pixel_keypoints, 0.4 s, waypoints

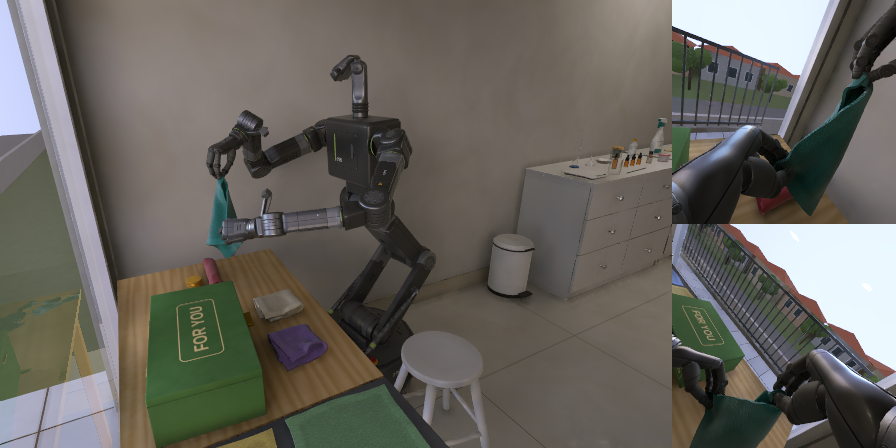R -387 -162 1343, -18 98 13, -60 0 -80, 0, tips 16 42 123, 24 56 126, 4 54 125, -13 49 122, -27 52 109. L -345 21 1337, -32 19 93, 95 4 32, 0, tips 17 -44 123, 22 -58 126, 4 -54 124, -13 -51 122, -27 -53 110. Base. Camera 1419, -1 -94 -35

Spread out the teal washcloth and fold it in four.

R394376518391429518385428519t503525487i495483493m501494497r500500500l500500500 L402485488403504487397503488t502476488i498517493m500506497r500499500l500500500 B500500500
